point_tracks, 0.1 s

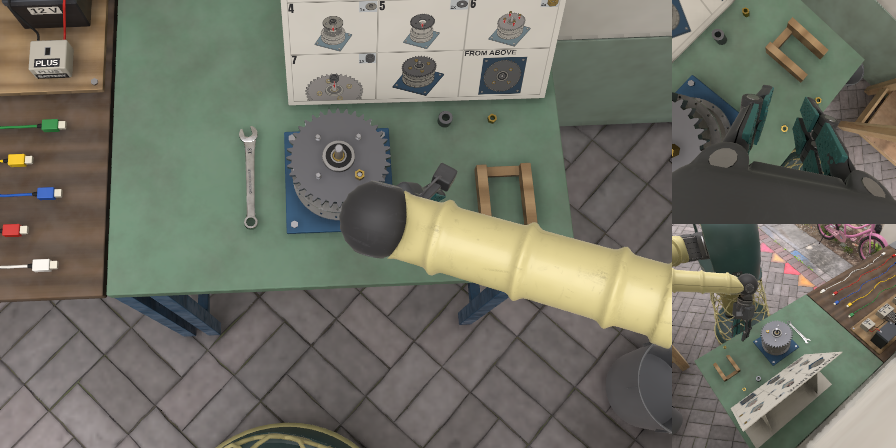R 141 -9 1040, 41 -2 91, 46 87 -19, 39. Camera 1115, 0 -26 -97
0: (407.4, 217.5, 0.930)
1: (424.1, 198.9, 1.045)
2: (444.2, 234.6, 1.034)

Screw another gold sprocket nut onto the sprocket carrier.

0: (422.4, 249.4, 0.959)
1: (449.8, 219.0, 1.064)
2: (472.2, 256.4, 1.051)
